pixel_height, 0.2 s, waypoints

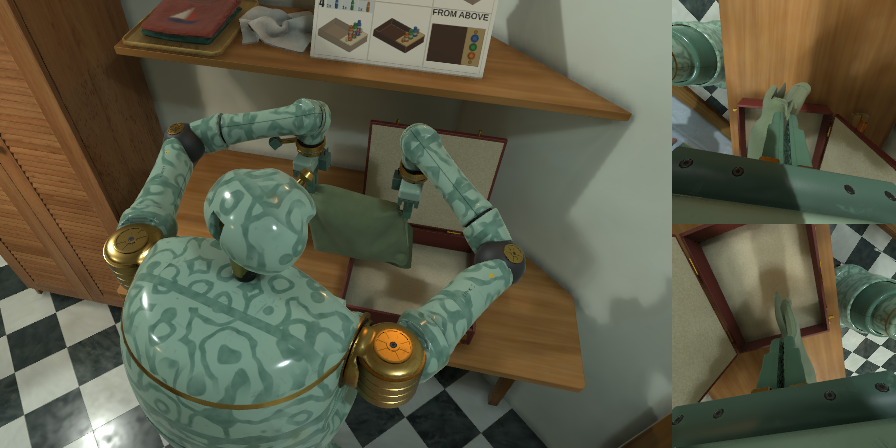R 182 826 777, 0 100 1, -26 1 -96, 4. L -50 826 860, 0 100 0, 34 0 94, 4. Base. Camera 1184, 1 75 66, 100 -1 0

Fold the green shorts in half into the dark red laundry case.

R406210357500501500496 L311185358500500500496 B532391538
